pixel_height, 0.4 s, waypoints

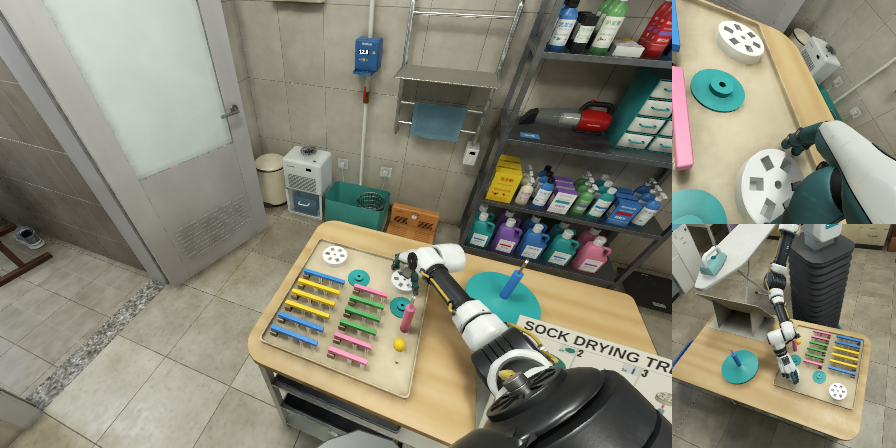R 218 758 580, 0 100 0, -42 0 91, 94, tips 15 -8 124, 24 101 125, 6 101 125, -10 40 66, -21 39 60. Base. Head -30 42. Camera 790, 0 67 74, 100 0 0

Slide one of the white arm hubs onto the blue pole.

R404278028500500500500t500500500i500500500m500500500r500500500l500500500 B500500500
